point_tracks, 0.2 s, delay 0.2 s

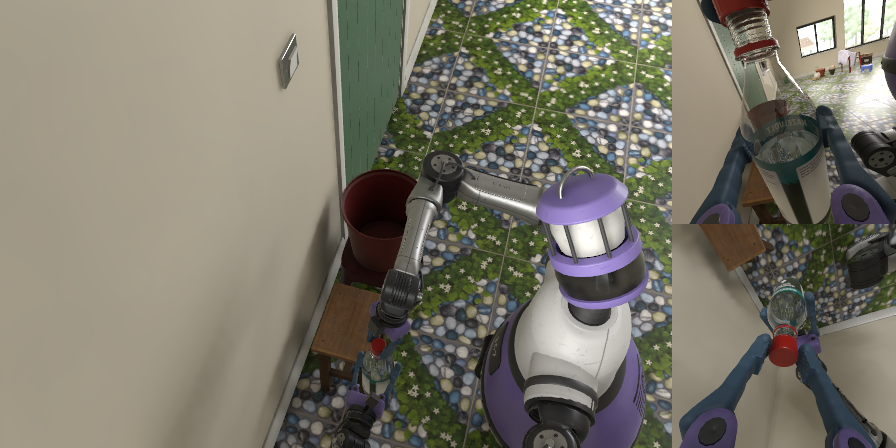R 98 267 1473, -15 65 74, 56 67 -48, 32. L 101 333 1575, 34 -79 51, 94 26 -22, 75. Camera 2177, -4 -56 -83
0: (390.0, 313.4, 1.384)
1: (371.9, 334.1, 1.486)
2: (385.9, 352.1, 1.461)
10: (361.7, 410.3, 1.513)
11: (396.9, 369.3, 1.564)
12: (358.6, 357.1, 1.586)

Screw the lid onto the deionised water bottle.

0: (389.8, 315.7, 1.393)
1: (373.1, 337.8, 1.493)
2: (384.5, 352.3, 1.472)
10: (361.8, 410.1, 1.512)
11: (395.1, 368.5, 1.565)
12: (360.6, 357.5, 1.584)
